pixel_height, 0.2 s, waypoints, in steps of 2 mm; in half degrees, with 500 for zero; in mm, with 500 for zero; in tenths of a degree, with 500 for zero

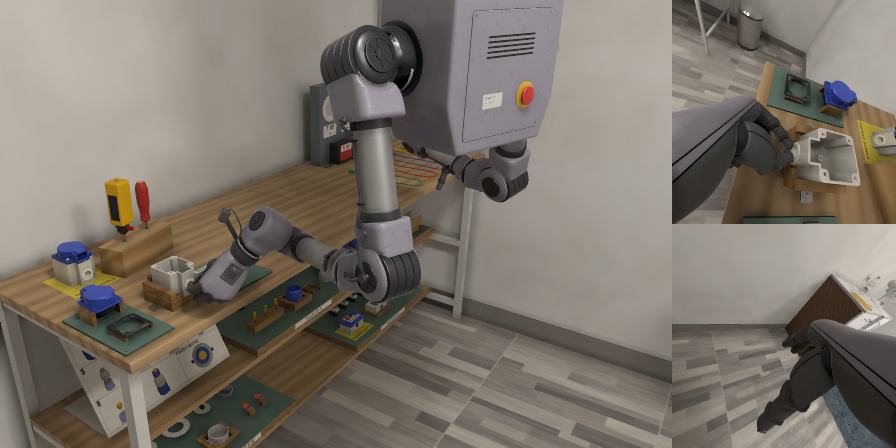R 370 584 1687, 0 100 5, 99 0 14, 96, tips 15 -12 123, 26 105 124, 5 106 125, -16 106 122, -40 102 103. L -302 624 1134, -63 54 55, 31 -47 82, 0, tips 13 -38 124, 21 -55 125, 5 -43 74, -11 -40 66, -27 -37 60. Base. Camera 1455, 0 39 92, 100 -1 0

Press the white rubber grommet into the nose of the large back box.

R456184436500500500500 L190283416500501500500t502501501i500499501m500500500r500500500l500500500 B500500500
